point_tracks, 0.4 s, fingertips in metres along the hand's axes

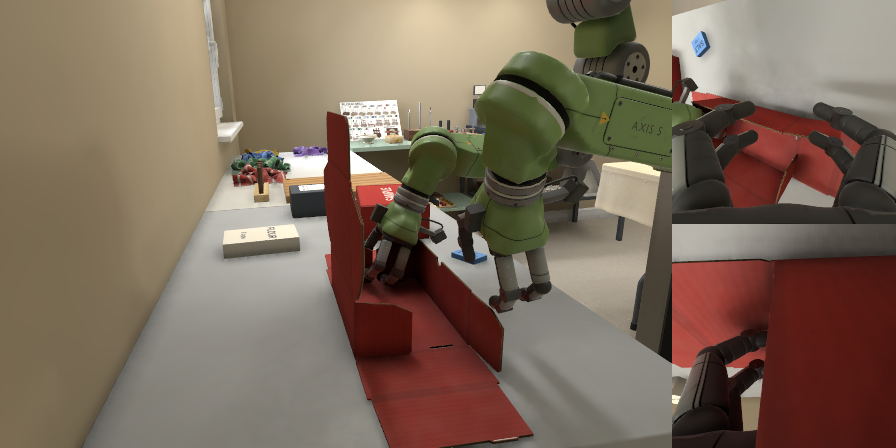R 67 103 849, -40 89 20, 13 27 -95, 0, tips 19 -9 129, 18 5 129, -18 6 130, -18 -8 130. L 207 67 597, 12 70 70, 21 67 -71, 60, tips 19 38 138, 18 -38 139, -18 -38 138, -18 38 139. Base. Camera 346, -4 -96 -28
0: (399.4, 220.6, 0.825)
1: (370.3, 276.7, 0.859)
2: (372.5, 280.9, 0.840)
3 thumb: (0.019, -0.009, 0.129)
4 index: (0.018, 0.005, 0.129)
5 middle: (-0.018, 0.006, 0.130)
6 ring: (-0.018, -0.008, 0.130)
10: (507.5, 208.0, 0.513)
11: (509.1, 299.3, 0.569)
12: (480.7, 252.7, 0.625)
13 thumb: (0.019, 0.038, 0.138)
14 index: (0.018, -0.038, 0.139)
15 middle: (-0.018, -0.038, 0.138)
16 ring: (-0.018, 0.038, 0.139)
base: (0.000, 0.000, 0.000)

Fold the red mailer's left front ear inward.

0: (400.6, 225.8, 0.829)
1: (371.3, 281.3, 0.862)
2: (373.5, 285.7, 0.843)
3 thumb: (0.018, 0.003, 0.121)
4 index: (0.018, -0.013, 0.117)
5 middle: (-0.018, -0.013, 0.115)
6 ring: (-0.018, 0.012, 0.116)
10: (480.5, 238.9, 0.522)
11: (485.1, 323.1, 0.582)
12: (459.4, 274.3, 0.637)
13 thumb: (0.018, 0.038, 0.138)
14 index: (0.018, -0.037, 0.138)
15 middle: (-0.018, -0.037, 0.138)
